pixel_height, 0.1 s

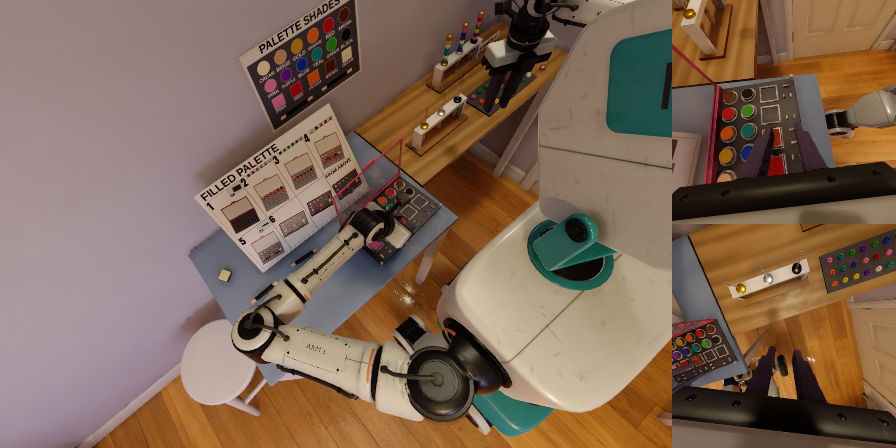R 325 626 609, 0 100 0, 97 0 23, 30. L 89 818 379, 41 83 38, 68 0 -73, 36. Base. Camera 857, -12 90 43, 99 13 0

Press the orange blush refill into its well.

R495103231 L399221056497494502514 B500500500
